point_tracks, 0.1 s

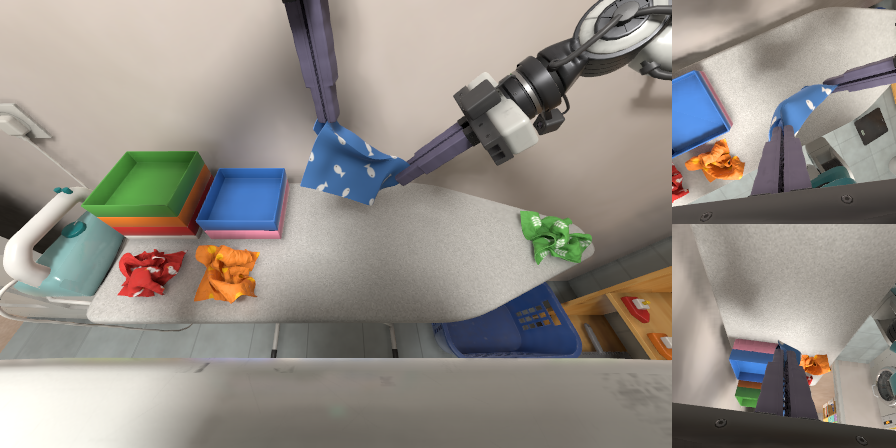R 120 -86 395, -66 43 62, -1 81 -58, 3. L -11 -151 295, 17 61 78, 95 11 -29, 2. Base. Head 0 55. Camera 1342, 0 -57 -82
0: (473.6, 126.4, 0.320)
1: (401.8, 169.5, 0.401)
2: (403.9, 178.5, 0.388)
10: (300.6, -24.5, 0.202)
11: (334.6, 108.5, 0.292)
12: (319.0, 109.2, 0.299)
base: (0.000, 0.000, 0.000)
head: (0.001, 0.959)

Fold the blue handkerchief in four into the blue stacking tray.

0: (484.3, 106.2, 0.297)
1: (410.6, 159.9, 0.385)
2: (413.5, 170.0, 0.371)
10: (300.8, -24.0, 0.202)
11: (334.1, 108.8, 0.293)
12: (319.7, 109.4, 0.298)
head: (-0.001, 0.958)
